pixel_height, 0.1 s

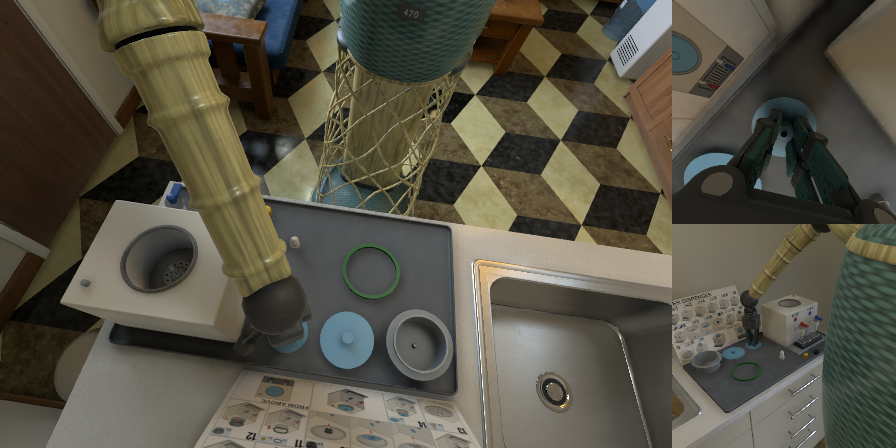R -58 678 111, 0 100 0, -37 0 93, 17. Base. Camera 708, 5 88 46, 100 -6 0

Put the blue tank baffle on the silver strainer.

R286329029500500500483 B500500500
